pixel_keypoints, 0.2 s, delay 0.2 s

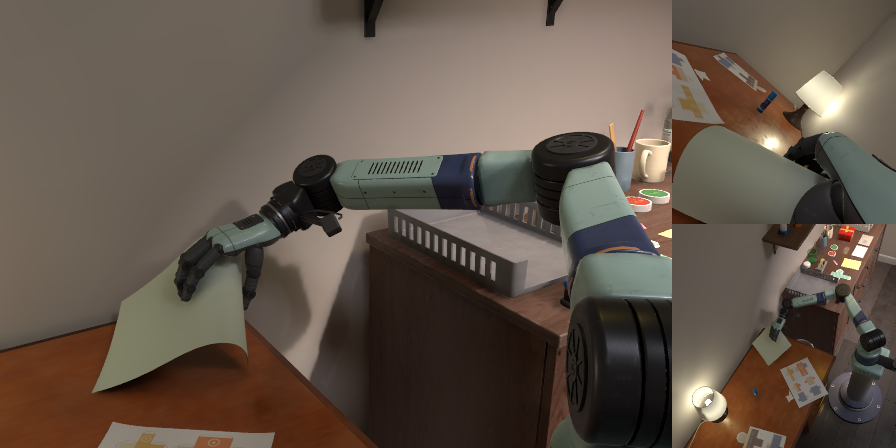R -180 109 1004, -37 92 14, -77 -22 -60, 82, tips 15 -2 124, 21 96 125, 4 95 125, -12 91 122, -27 92 108. Camera 1278, -1 -94 -34

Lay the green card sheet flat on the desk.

R409534517410650512353637515t500501500i500500500m500500500r500500500l500501500
